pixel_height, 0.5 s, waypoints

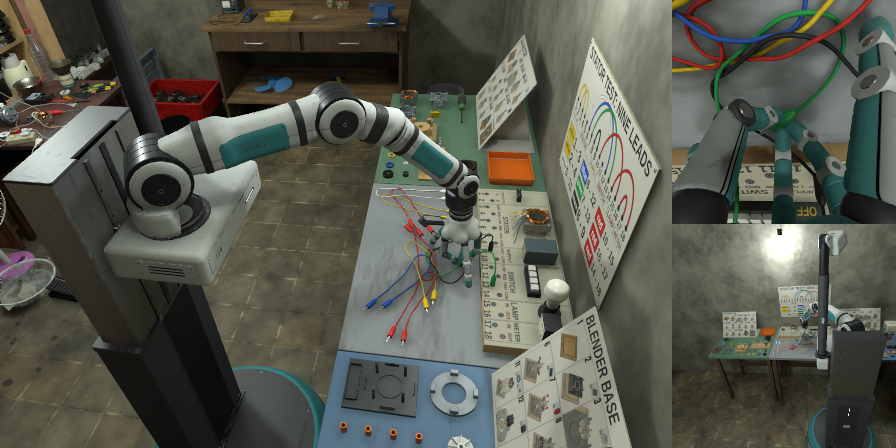R 272 991 969, 7 100 -7, 94 -4 33, 6, tips 0 -15 146, 98 -32 141, 5 7 148, -6 7 145, -96 -31 142. Base. Camera 1017, -5 66 75, 100 7 0

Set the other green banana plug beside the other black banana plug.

R447246058503525499494t500508496i499500501m492490493r504495497l504502502 B500500500
